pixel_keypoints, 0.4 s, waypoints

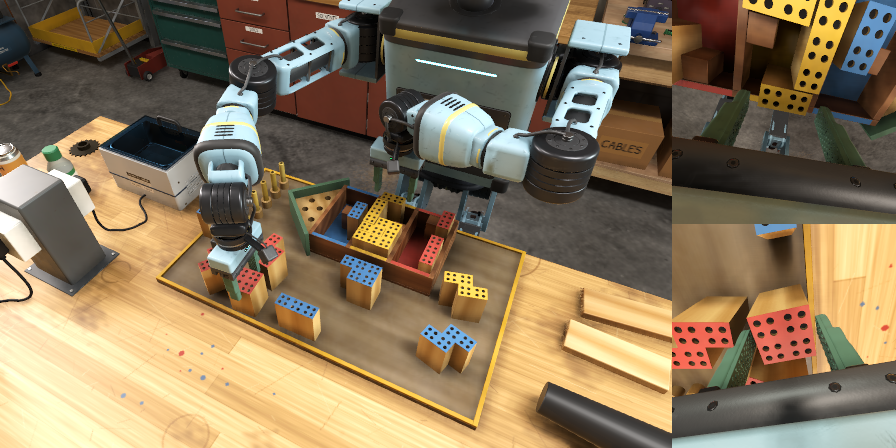R -181 112 894, 2 71 71, -38 66 -65, 64. L 134 -77 1031, 1 70 72, -89 -31 32, 69. Base. Camera 800, -2 -71 -71

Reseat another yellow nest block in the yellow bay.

R398521500419560500398606500 L560400519
